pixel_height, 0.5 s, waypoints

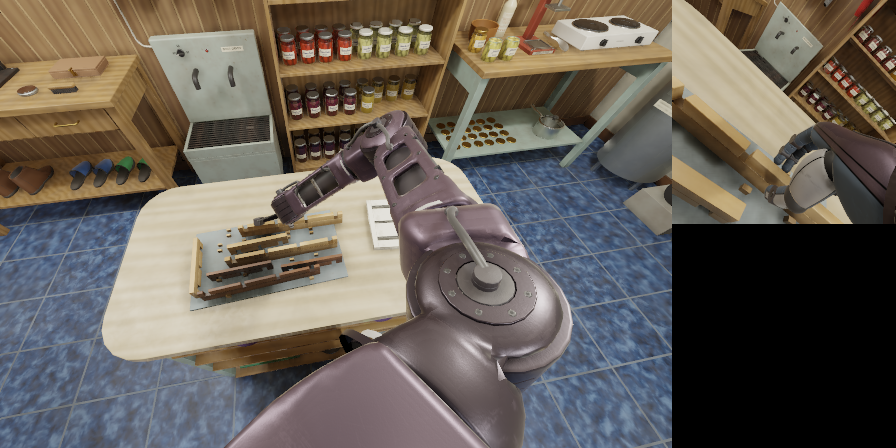R -134 626 456, 0 100 0, -18 0 98, 23, tips 13 22 105, 20 57 106, 6 56 105, -8 34 56, -18 33 50. Base. Head -44 55. Camera 680, 0 82 58, 100 0 0

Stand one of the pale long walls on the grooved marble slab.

R290219054500500500477t500510500i500489500m500490500r500500500l500500500 B500500500 E500500
